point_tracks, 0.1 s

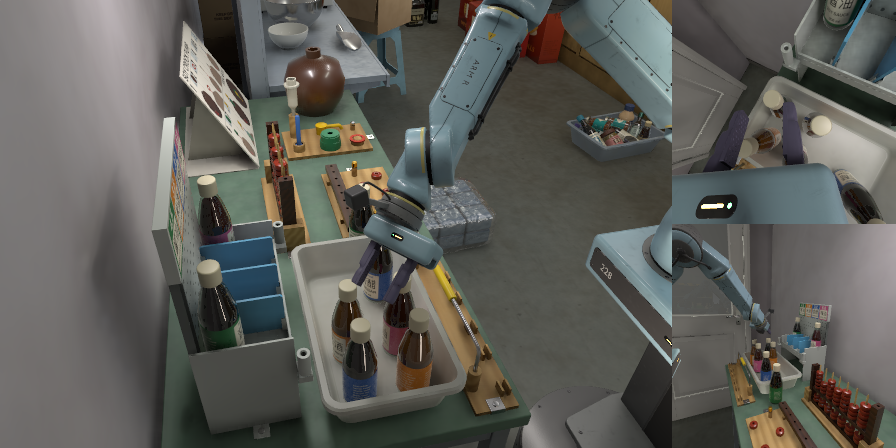R 38 75 736, -49 87 -7, -76 -39 53, 42. Base. Camera 726, -2 -79 -61
0: (404.4, 201.7, 0.744)
1: (380.7, 287.5, 0.720)
2: (345.1, 267.6, 0.752)
base: (0.000, 0.000, 0.000)

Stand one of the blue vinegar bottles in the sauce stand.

0: (403.2, 212.5, 0.755)
1: (381.4, 297.8, 0.730)
2: (345.7, 278.4, 0.762)
